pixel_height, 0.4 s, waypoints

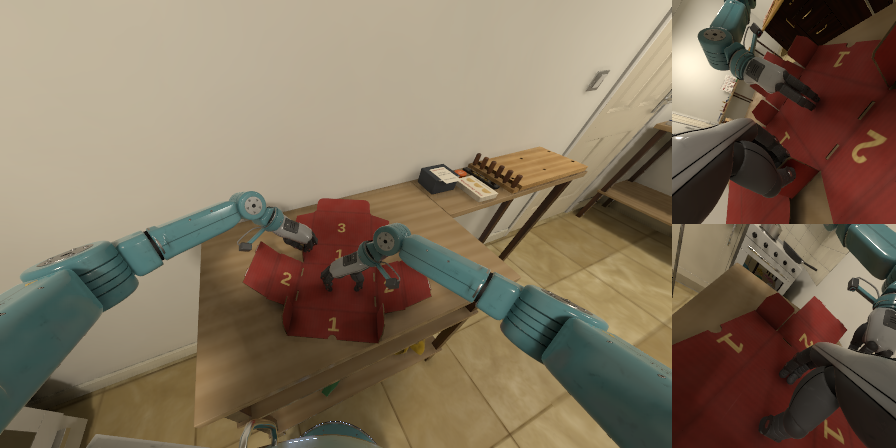R 21 566 336, 0 100 0, -100 0 8, 60, tips 15 10 124, 21 84 126, 4 85 125. L -101 521 443, 2 96 29, -100 0 7, 0, tips 16 -43 121, 21 -55 124, 5 -56 124. Base. Camera 583, 0 69 72, 100 0 0

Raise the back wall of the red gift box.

R343288008499501497489t501510500i500495500m500496500 L300256059516501498500t503478490i500517493m500507497 B500499500
